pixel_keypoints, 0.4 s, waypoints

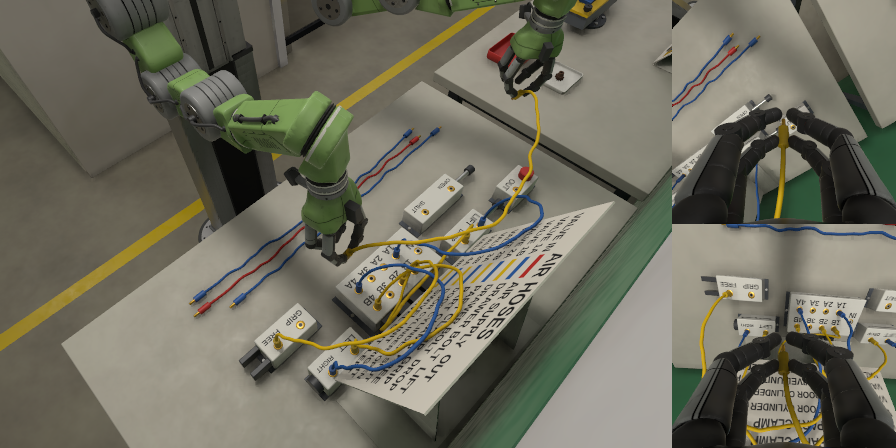R 5 37 772, 11 62 78, 64 -65 42, 4, tips 18 -10 147, 18 10 147, -18 11 147, -18 -13 148. L 392 -300 986, 1 50 87, 99 -11 5, 4, tips 18 10 147, 18 -10 147, -18 -12 147, -18 12 147. Base. Camera 939, -1 -56 -83

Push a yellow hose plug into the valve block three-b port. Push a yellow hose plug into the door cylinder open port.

R521427559526512537535505531i500500500m500477489r500522490 L684242496676320481666323479i500500500m500522490r500478489 B500500500
